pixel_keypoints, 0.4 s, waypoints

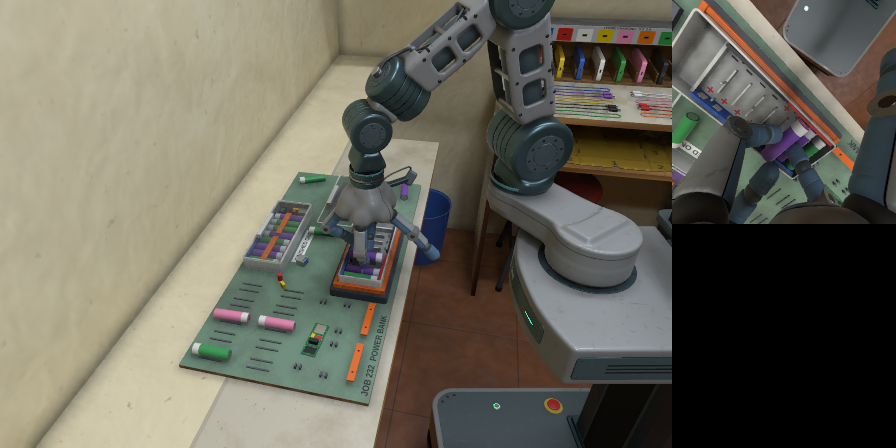R 57 54 979, 3 81 59, -25 58 -78, 13, tips 0 -16 156, 126 0 136, 0 17 158, -20 0 125. Base. Camera 686, -3 -81 -59

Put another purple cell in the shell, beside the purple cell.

R529462500531531504526551496t500495501i500500500m500504499r500500500
